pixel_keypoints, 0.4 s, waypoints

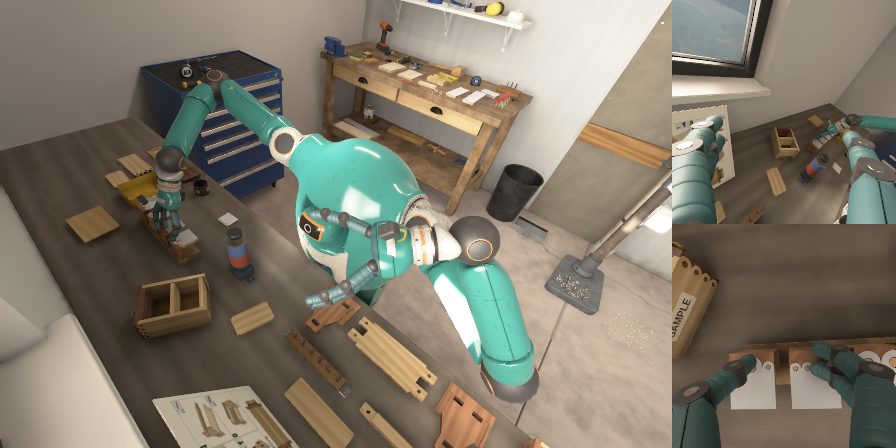R -531 21 980, -27 86 43, -73 -47 49, 59, tips 0 -39 145, 12 38 146, -12 36 143. L -29 49 497, -98 11 17, -2 -89 45, 126, tips 0 75 145, 12 -74 147, -12 -74 147. Base. Camera 1673, 9 -72 -69

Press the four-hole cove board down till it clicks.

R333455497340519490325496504t500490500i500510500m500520505 L556533498480484499480612498 B500500500
